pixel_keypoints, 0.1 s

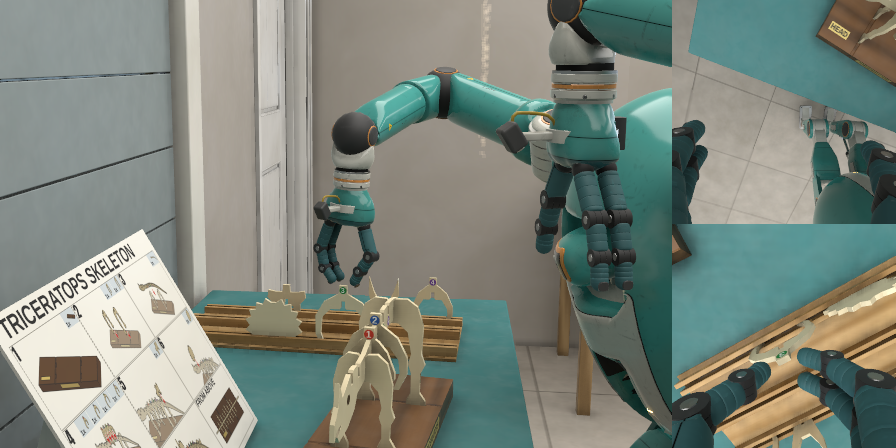R 16 85 1482, -6 98 19, -80 -16 57, 22, tips 0 -20 145, 12 19 147, -12 19 147. L 231 30 860, 0 98 19, -18 -19 97, 126, tips 0 75 145, 12 -74 147, -12 -74 147. Base. Camera 485, 0 -98 -18

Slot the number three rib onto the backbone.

R513479502t500499500i500501500m500500500 L743360500 B500500500
